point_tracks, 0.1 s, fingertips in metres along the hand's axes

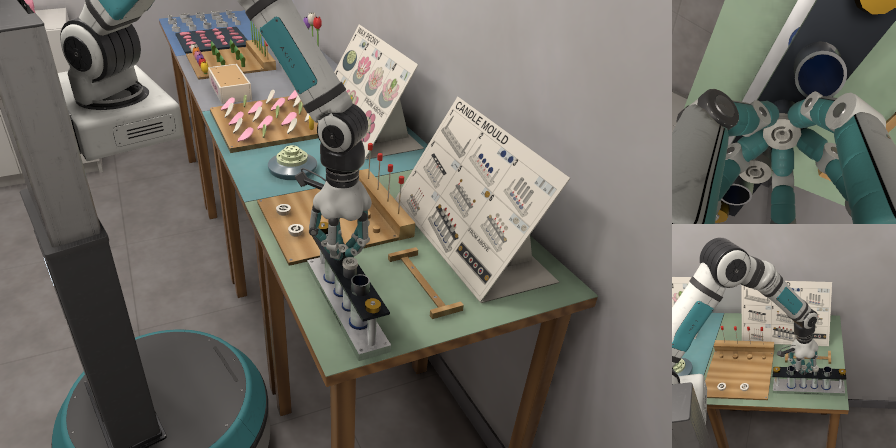R 12 45 1137, 0 83 56, 100 2 -3, 21, tips 0 -20 146, 18 -6 146, 10 14 146, -11 14 146, -19 -6 146. Camera 799, 0 -83 -56
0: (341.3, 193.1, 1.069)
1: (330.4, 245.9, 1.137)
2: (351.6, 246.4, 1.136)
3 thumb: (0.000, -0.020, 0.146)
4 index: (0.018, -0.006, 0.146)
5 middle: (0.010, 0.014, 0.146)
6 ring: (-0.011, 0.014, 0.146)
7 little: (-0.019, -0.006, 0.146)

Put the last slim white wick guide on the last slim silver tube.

0: (341.0, 193.8, 1.070)
1: (333.9, 246.6, 1.138)
2: (347.5, 246.9, 1.137)
3 thumb: (0.000, -0.017, 0.145)
4 index: (0.015, -0.007, 0.145)
5 middle: (0.009, 0.013, 0.146)
6 ring: (-0.009, 0.012, 0.145)
7 little: (-0.015, -0.007, 0.145)
